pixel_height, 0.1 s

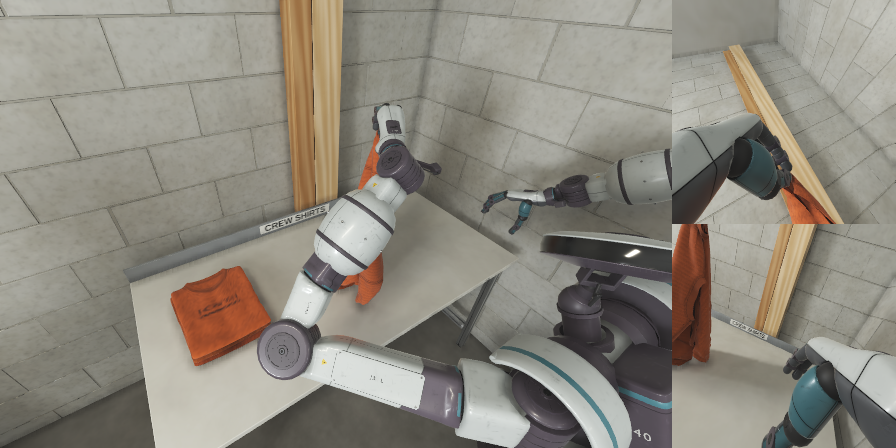R 636 688 936, -33 94 2, -60 -23 77, 100, tips 22 -2 153, 30 119 154, 6 119 154. L 138 320 855, -11 47 88, 6 88 -46, 0, tips 22 -53 151, 29 -68 154, 6 -66 153. Base. Camera 1004, 1 61 79, 100 -2 0

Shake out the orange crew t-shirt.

R494215330498500508495t500501500i500497500m500498500 L382113726506500500500t503483493i500514494m501505498 B500500500
